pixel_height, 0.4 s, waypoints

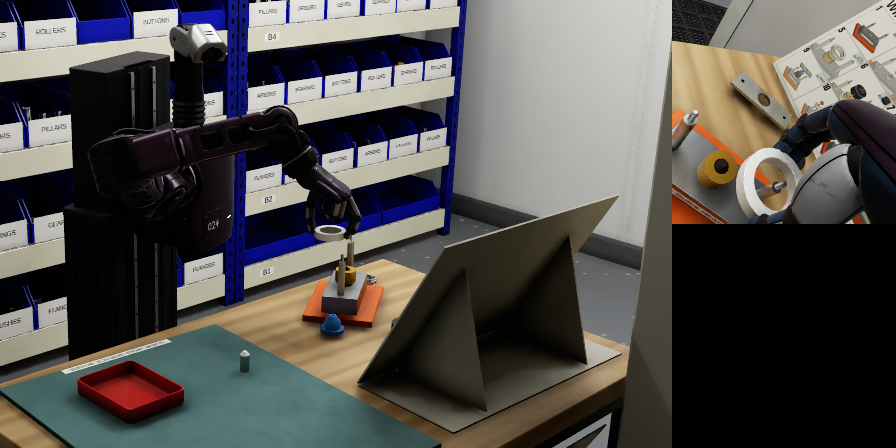R 16 607 1812, 1 100 0, 99 -1 -16, 48, tips 12 8 105, 20 68 105, 5 68 105, -8 33 50, -18 33 45. Base. Camera 759, 1 31 95, 100 -4 0

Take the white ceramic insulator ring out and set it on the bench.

R284260111500499501485t501512499i499494499m500494499r500501497l500501499 B500500500
